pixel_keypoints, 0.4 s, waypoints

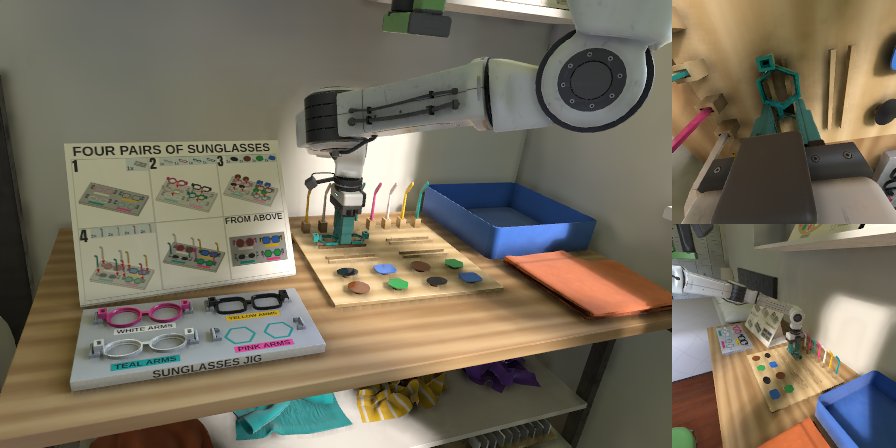R 15 29 1191, -9 93 37, 32 38 -87, 33. Base. Camera 508, 9 -92 -37

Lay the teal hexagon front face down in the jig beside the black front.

R516436440508503441514515444 B500500500
